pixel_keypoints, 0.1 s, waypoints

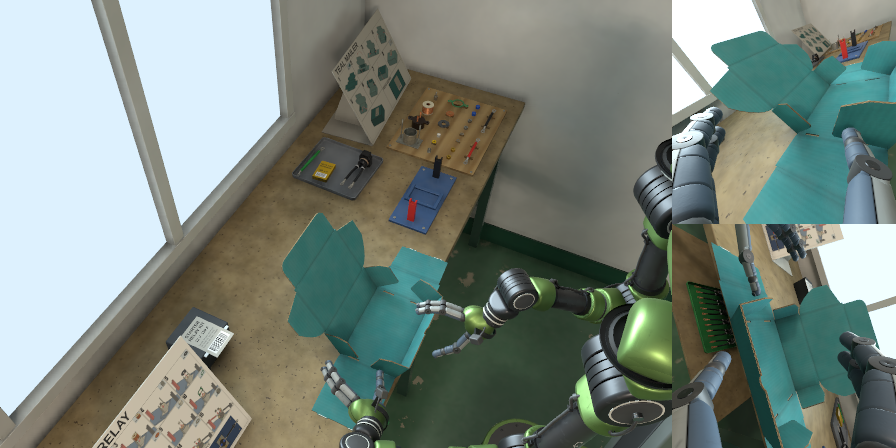R 228 259 1527, -92 22 32, -34 -86 -38, 120, tips 0 -69 146, 12 68 147, -12 68 147. L 44 350 1487, -25 -63 73, 85 22 48, 126, tips 0 75 146, 12 -74 147, -12 -73 147. Base. Camera 2243, 0 -67 -75

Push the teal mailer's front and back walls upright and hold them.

R639648505598692504583636494i500499500m500500500 L535786494544722493489726498t500500500m500500500 B500500500
